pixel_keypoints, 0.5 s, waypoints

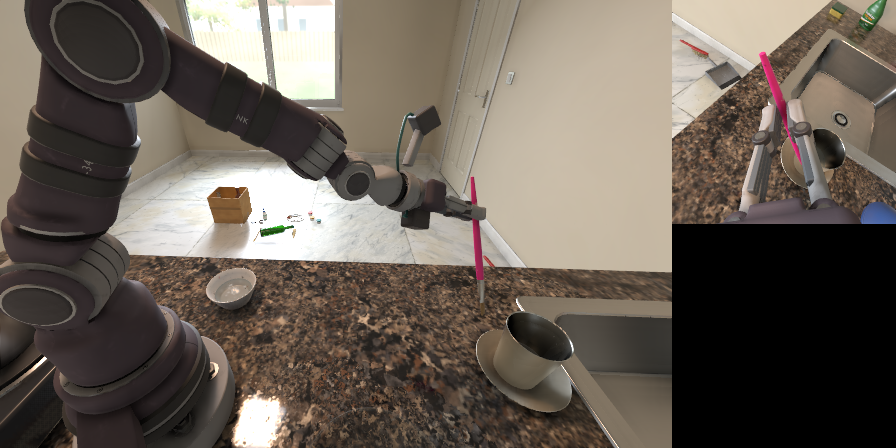R 179 -15 349, 87 18 46, 47 -5 -88, 7. Camera 408, 0 -84 -54

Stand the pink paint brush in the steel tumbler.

R623476454685496423703497430
